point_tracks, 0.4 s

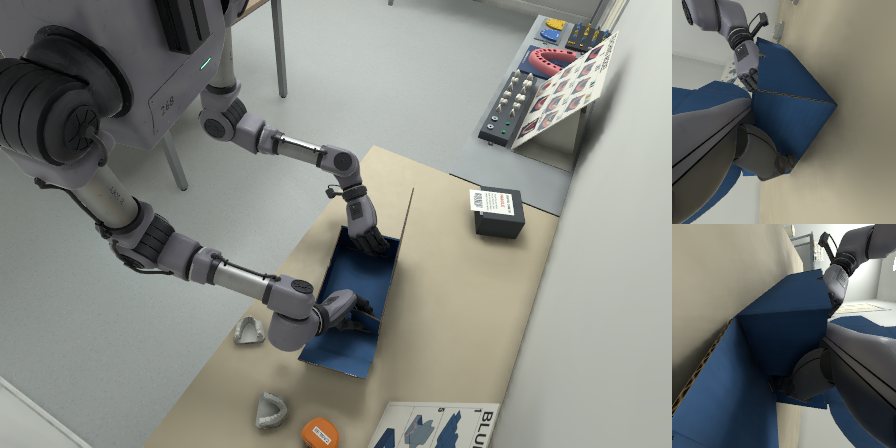R 54 227 997, 66 55 51, 25 -80 54, 0, tips 13 40 123, 21 54 125, 5 52 126, -11 51 122, -29 53 109. L 101 61 1120, 57 67 48, 21 -68 70, 8, tips 16 -36 124, 21 -57 124, 5 -61 124, -12 -61 122, -32 -66 109. Base. Camera 944, 3 -61 -79
0: (323.0, 297.0, 0.936)
1: (357.1, 324.7, 0.992)
2: (358.9, 316.8, 1.003)
3: (0.013, 0.040, 0.123)
4: (0.021, 0.054, 0.125)
5: (0.005, 0.052, 0.126)
6: (-0.011, 0.051, 0.122)
7: (-0.029, 0.053, 0.109)
10: (348.2, 215.2, 1.062)
11: (374.4, 242.4, 1.130)
12: (372.9, 250.0, 1.110)
13: (0.016, -0.036, 0.124)
14: (0.021, -0.057, 0.124)
15: (0.005, -0.061, 0.124)
16: (-0.012, -0.061, 0.122)
17: (-0.032, -0.066, 0.109)
base: (0.000, 0.000, 0.000)

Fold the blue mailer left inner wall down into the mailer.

0: (321.0, 298.3, 0.943)
1: (355.1, 325.6, 0.998)
2: (356.9, 317.7, 1.009)
3: (0.017, 0.058, 0.117)
4: (0.020, 0.044, 0.121)
5: (0.005, 0.046, 0.123)
6: (-0.011, 0.049, 0.121)
10: (346.4, 215.1, 1.069)
11: (371.3, 244.2, 1.134)
12: (370.0, 249.6, 1.120)
13: (0.017, -0.048, 0.120)
14: (0.021, -0.052, 0.123)
15: (0.005, -0.058, 0.123)
16: (-0.012, -0.059, 0.121)
